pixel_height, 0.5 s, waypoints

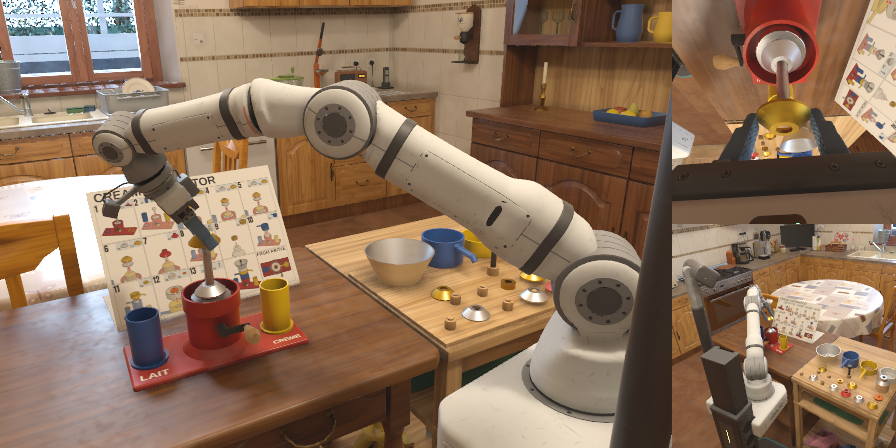R -247 350 933, 44 86 27, -52 0 85, 57. Base. Camera 582, -1 33 94, 100 3 0

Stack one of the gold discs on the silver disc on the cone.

R206254195500500500493
